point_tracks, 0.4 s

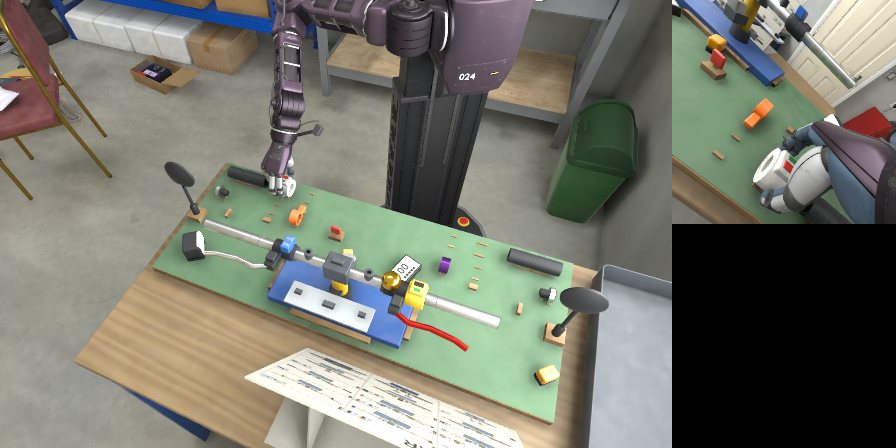R -131 -99 1118, 5 60 80, -41 74 -53, 45, tips 13 9 105, 20 66 106, 5 66 106, -8 34 55, -18 33 50. Base. Camera 1725, -5 -59 -80
0: (276.6, 149.8, 1.022)
1: (289.6, 175.6, 1.135)
2: (277.7, 193.1, 1.100)
3: (0.013, 0.009, 0.105)
4: (0.020, 0.066, 0.106)
5: (0.005, 0.066, 0.106)
6: (-0.008, 0.034, 0.055)
7: (-0.018, 0.033, 0.050)
base: (0.000, 0.000, 0.000)

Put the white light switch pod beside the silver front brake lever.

0: (271.9, 146.0, 1.003)
1: (284.1, 174.9, 1.112)
2: (275.2, 187.9, 1.086)
3: (0.013, 0.026, 0.102)
4: (0.019, 0.058, 0.104)
5: (0.005, 0.057, 0.104)
6: (-0.008, 0.034, 0.053)
7: (-0.018, 0.033, 0.049)
